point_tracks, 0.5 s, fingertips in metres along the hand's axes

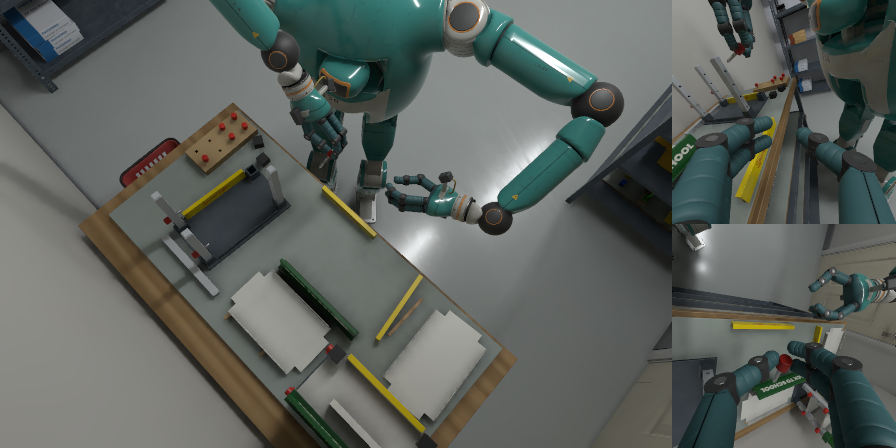R -10 -163 989, 40 67 63, 74 17 -65, 9, tips 0 -13 146, 12 12 146, -12 13 147. L 140 -89 1064, -85 -33 40, 52 -60 61, 25, tips 0 22 145, 12 -21 147, -12 -21 146. Base. Camera 1092, 1 -34 -94
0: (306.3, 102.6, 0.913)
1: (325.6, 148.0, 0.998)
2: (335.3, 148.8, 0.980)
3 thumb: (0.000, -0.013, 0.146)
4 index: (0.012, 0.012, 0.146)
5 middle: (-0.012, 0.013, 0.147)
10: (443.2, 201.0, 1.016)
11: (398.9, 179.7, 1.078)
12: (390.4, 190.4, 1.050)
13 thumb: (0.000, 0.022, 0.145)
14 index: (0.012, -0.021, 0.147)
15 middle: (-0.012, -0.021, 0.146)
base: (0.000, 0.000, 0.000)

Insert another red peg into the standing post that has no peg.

0: (310.3, 114.7, 0.956)
1: (305.7, 154.3, 1.053)
2: (313.5, 157.1, 1.049)
3 thumb: (0.000, -0.009, 0.144)
4 index: (0.012, 0.011, 0.146)
5 middle: (-0.012, 0.006, 0.145)
10: (443.2, 201.1, 1.016)
11: (398.9, 179.8, 1.078)
12: (390.4, 190.4, 1.050)
13 thumb: (0.000, 0.021, 0.145)
15 middle: (-0.012, -0.020, 0.147)
